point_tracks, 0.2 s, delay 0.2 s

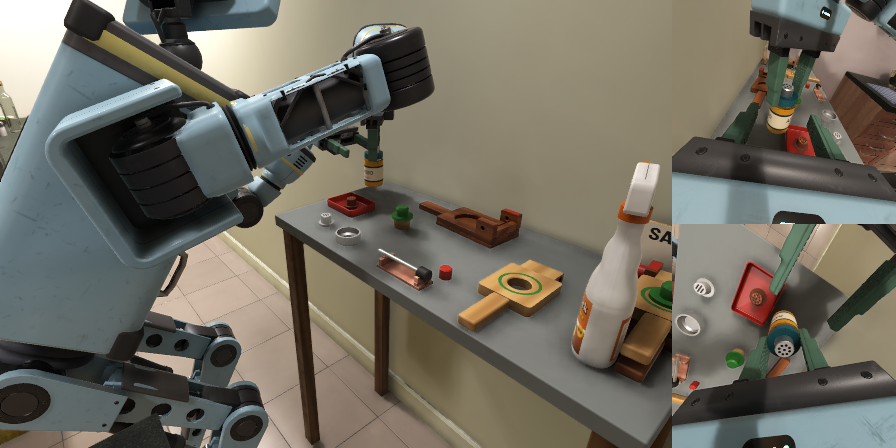R 89 -167 924, 4 91 42, 19 -42 89, 41. L 54 -183 970, 57 49 -66, -82 27 -50, 68. Base. Camera 366, -4 -91 -42
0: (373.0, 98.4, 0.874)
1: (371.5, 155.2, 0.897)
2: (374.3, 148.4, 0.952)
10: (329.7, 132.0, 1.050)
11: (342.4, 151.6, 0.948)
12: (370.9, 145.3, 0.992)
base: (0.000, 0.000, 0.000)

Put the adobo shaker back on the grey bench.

0: (373.0, 98.3, 0.874)
1: (371.7, 154.5, 0.901)
2: (374.1, 148.8, 0.947)
10: (326.2, 123.8, 1.053)
11: (338.4, 142.6, 0.951)
12: (367.1, 136.7, 0.995)
